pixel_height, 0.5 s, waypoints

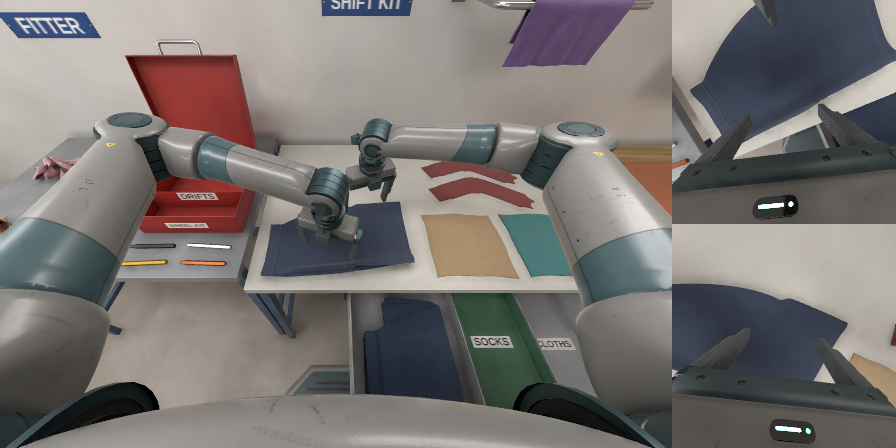R 94 548 523, 1 99 17, 95 -6 31, 124. L -18 547 348, -1 99 17, 96 6 -29, 124. Base. Head 0 51. Camera 841, 0 78 62, 100 0 0

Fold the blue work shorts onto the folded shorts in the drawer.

R348206244501534506504 L349246246500466493504 B500500500
